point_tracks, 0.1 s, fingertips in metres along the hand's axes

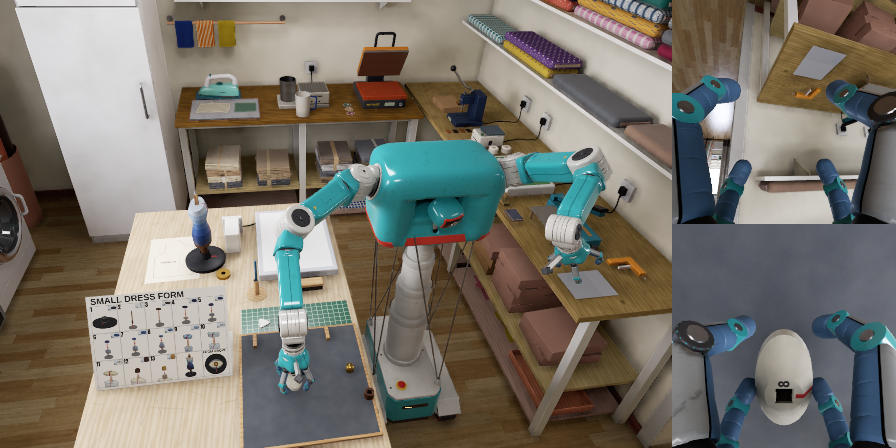R -114 431 1361, -2 85 53, -84 -30 45, 64, tips 0 -37 123, 37 0 123, 0 40 124, -40 0 123. L 670 108 1375, 52 44 73, -84 12 52, 84, tips 0 48 123, 49 0 123, 0 -49 123, -49 0 123. Base. Camera 1257, 4 -80 -60
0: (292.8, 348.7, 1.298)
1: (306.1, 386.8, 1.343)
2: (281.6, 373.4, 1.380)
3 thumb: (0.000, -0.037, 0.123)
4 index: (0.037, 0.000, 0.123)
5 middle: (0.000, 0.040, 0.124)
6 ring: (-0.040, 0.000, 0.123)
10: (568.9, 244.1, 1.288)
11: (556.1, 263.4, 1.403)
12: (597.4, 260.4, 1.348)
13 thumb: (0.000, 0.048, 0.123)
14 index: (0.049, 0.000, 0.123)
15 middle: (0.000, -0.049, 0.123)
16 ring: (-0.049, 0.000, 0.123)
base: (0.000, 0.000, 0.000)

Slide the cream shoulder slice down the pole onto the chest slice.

0: (290.2, 327.8, 1.310)
1: (303.9, 362.3, 1.366)
2: (280.7, 356.9, 1.382)
3 thumb: (0.000, -0.036, 0.123)
4 index: (0.036, 0.000, 0.123)
5 middle: (0.000, 0.029, 0.122)
6 ring: (-0.029, 0.000, 0.122)
10: (568.9, 243.9, 1.288)
11: (556.1, 263.2, 1.403)
12: (597.5, 260.2, 1.348)
14 index: (0.050, 0.000, 0.123)
15 middle: (0.000, -0.050, 0.123)
